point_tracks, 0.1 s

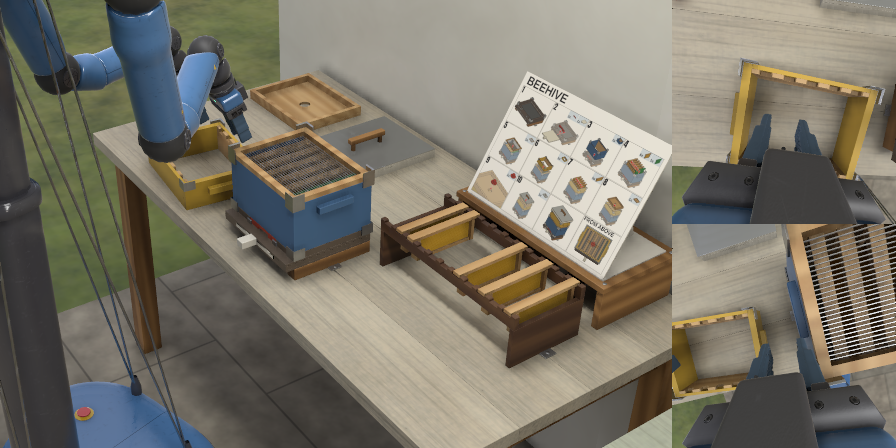R -220 -212 2460, 28 71 64, 49 47 -73, 34. L -343 -275 2676, 27 71 65, 49 48 -73, 34. Base. Camera 1381, 1 -84 -54
0: (221.4, 89.6, 2.383)
1: (234.7, 126.2, 2.480)
2: (244.8, 135.7, 2.440)
10: (180.6, 74.9, 2.598)
11: (202.4, 117.6, 2.656)
12: (193.8, 108.9, 2.696)
base: (0.000, 0.000, 0.000)

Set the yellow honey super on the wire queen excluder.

0: (212.3, 99.0, 2.423)
1: (225.9, 134.4, 2.520)
2: (235.5, 144.1, 2.480)
10: (169.0, 74.8, 2.636)
11: (191.3, 116.5, 2.695)
12: (183.2, 107.7, 2.735)
